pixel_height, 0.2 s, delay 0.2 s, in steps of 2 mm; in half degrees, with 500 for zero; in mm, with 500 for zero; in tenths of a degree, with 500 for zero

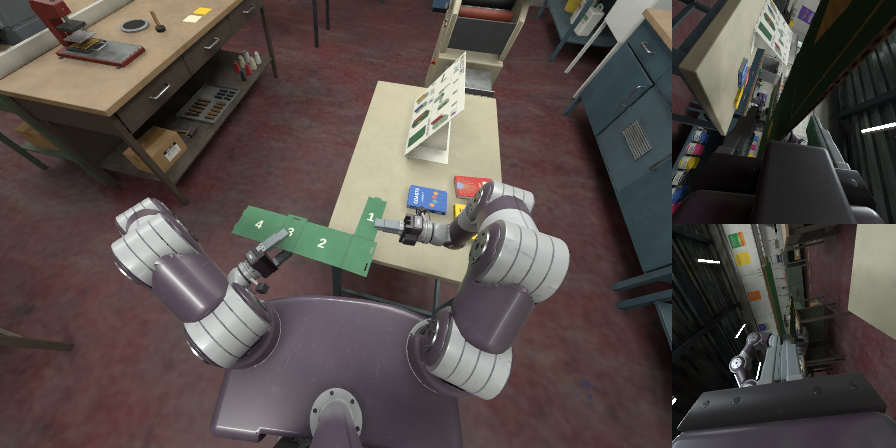R 128 658 387, -98 0 19, 0 100 0, 2. L -143 675 338, 77 -12 63, -22 -97 8, 70. Base. Camera 1627, 0 86 51, 100 0 0

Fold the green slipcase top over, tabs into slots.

R377224485500500500498 L288240476500499500500 B500500500
